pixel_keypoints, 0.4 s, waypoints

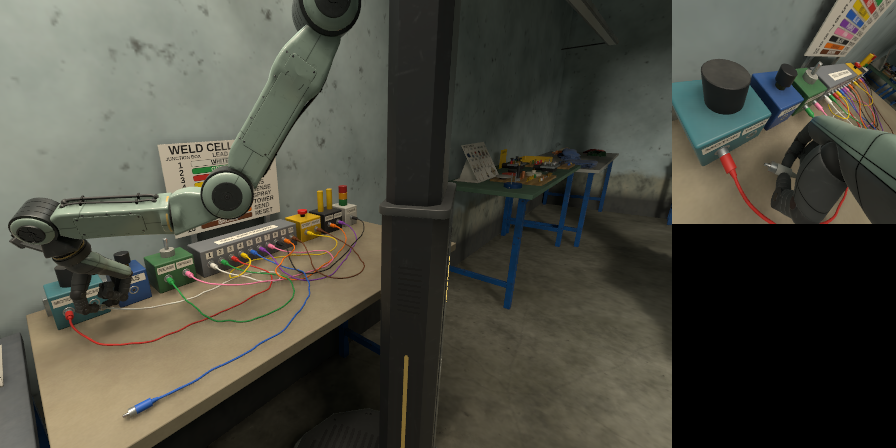R -549 206 758, -10 98 14, 36 -10 93, 1, tips 22 41 128, 25 68 130, 8 54 76, -14 51 68. Base. Camera 458, -3 -95 -30

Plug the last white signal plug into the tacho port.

R270559506261631515269631502t502515493i503486492m500500500r500499500 B500500500
